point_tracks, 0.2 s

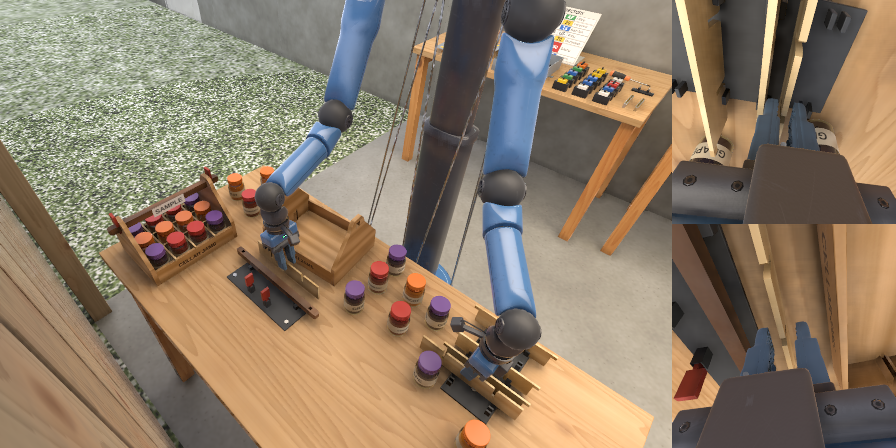R -142 109 1159, 12 80 59, 68 -50 53, 24. L 309 336 923, -14 62 77, -69 50 -53, 13. Base. Camera 1759, 1 -72 -69
0: (277.2, 227.9, 1.088)
1: (280.1, 264.9, 1.148)
2: (291.4, 256.4, 1.171)
10: (492.5, 349.3, 0.830)
11: (465.6, 374.3, 0.914)
12: (473.0, 364.3, 0.931)
base: (0.000, 0.000, 0.000)

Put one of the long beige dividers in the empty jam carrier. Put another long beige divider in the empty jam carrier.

0: (277.5, 230.5, 1.093)
1: (280.2, 267.2, 1.153)
2: (291.5, 258.8, 1.176)
10: (491.4, 351.3, 0.836)
11: (464.7, 376.0, 0.919)
12: (472.2, 366.0, 0.937)
